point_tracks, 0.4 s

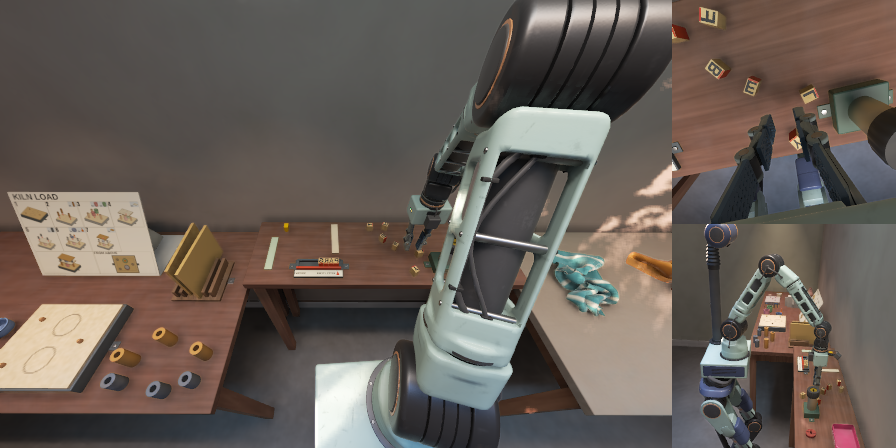R 251 64 726, -1 68 73, 100 -1 2, 27. Base. Camera 659, 0 -68 -73
0: (423.7, 216.9, 0.638)
1: (405.3, 243.0, 0.725)
2: (419.8, 242.8, 0.726)
base: (0.000, 0.000, 0.000)

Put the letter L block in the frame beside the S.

0: (436.5, 217.6, 0.646)
1: (417.4, 244.4, 0.730)
2: (430.4, 241.7, 0.738)
